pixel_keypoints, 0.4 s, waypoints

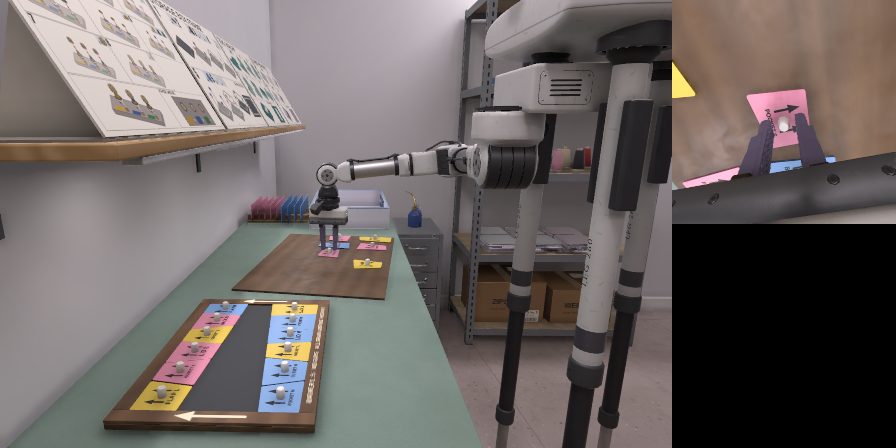R -21 68 1328, 1 97 23, -98 -4 21, 26. Base. Camera 410, -1 -97 -23

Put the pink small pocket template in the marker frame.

R492479502499536502485535502 B500500500
